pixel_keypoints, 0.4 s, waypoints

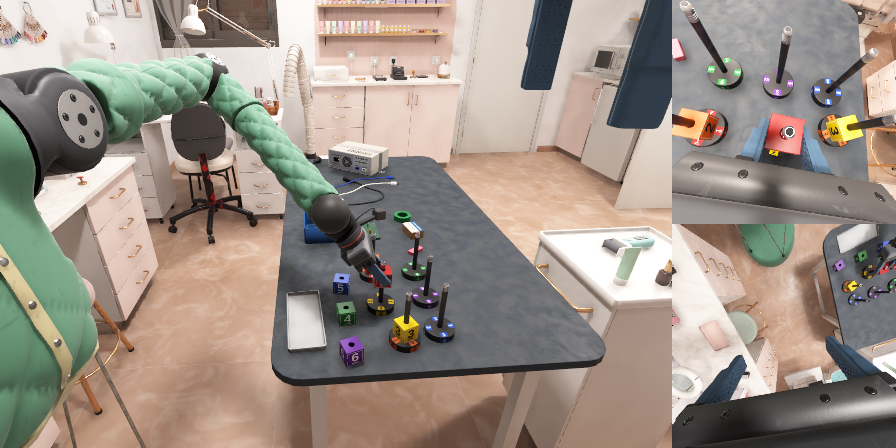R 149 -86 236, 0 88 47, 6 -47 88, 110. L 114 123 926, 60 70 39, 3 47 -88, 40. Camera 642, -1 -88 -47

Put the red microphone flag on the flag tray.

R812063502806321503698273501 L518481469547545470547530458
